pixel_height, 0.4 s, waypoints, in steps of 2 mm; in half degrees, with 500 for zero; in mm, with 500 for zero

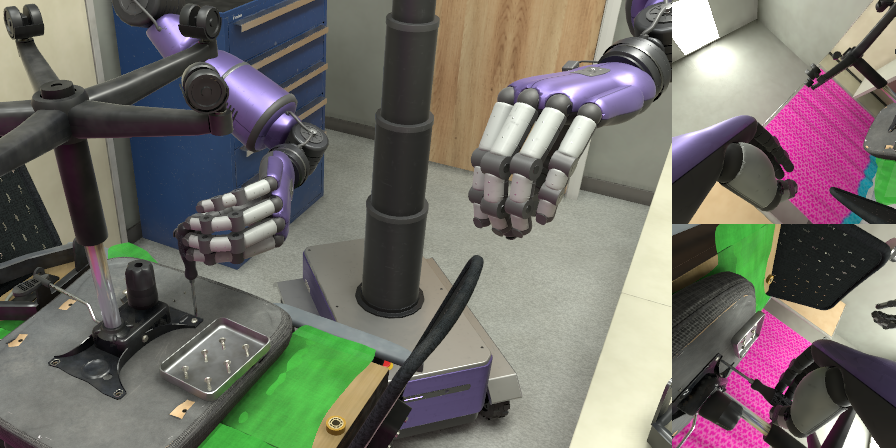R -231 693 1083, -86 6 -50, 50 1 -86, 26, tips 27 56 218, 37 108 219, 7 109 219, -22 105 212, -48 108 191. L 221 465 798, -35 83 -43, 74 53 43, 16, tips 26 -61 217, 37 -103 219, 7 -103 219, -22 -104 213, -49 -108 191. Camera 1605, 1 52 86, 100 -2 0

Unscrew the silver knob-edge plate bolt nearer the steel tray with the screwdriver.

R191238456499464501485t502526492i499483494m500490496 L504216570500499500501m500501499r500500500l500501500
